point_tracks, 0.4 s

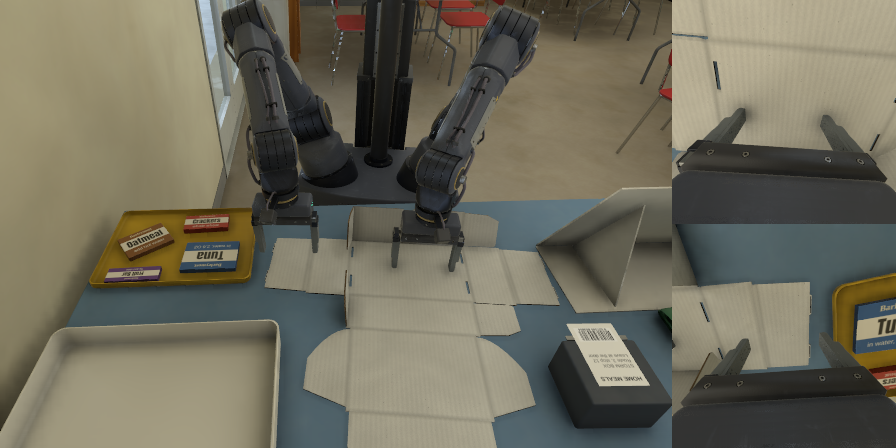R -98 45 912, 4 77 63, -100 -1 7, 100. L 185 83 929, -1 79 61, -100 -6 5, 109. Base. Camera 665, 1 -77 -63
0: (281.0, 197.9, 0.836)
1: (316.4, 245.0, 0.908)
2: (259.4, 244.3, 0.916)
10: (430.5, 216.7, 0.856)
11: (391.5, 260.0, 0.933)
12: (452.9, 264.0, 0.926)
base: (0.000, 0.000, 0.000)

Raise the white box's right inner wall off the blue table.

0: (283.1, 211.6, 0.857)
1: (317.4, 256.6, 0.929)
2: (261.8, 255.7, 0.938)
10: (428.6, 222.7, 0.867)
11: (390.2, 265.0, 0.944)
12: (451.0, 269.0, 0.937)
base: (0.000, 0.000, 0.001)
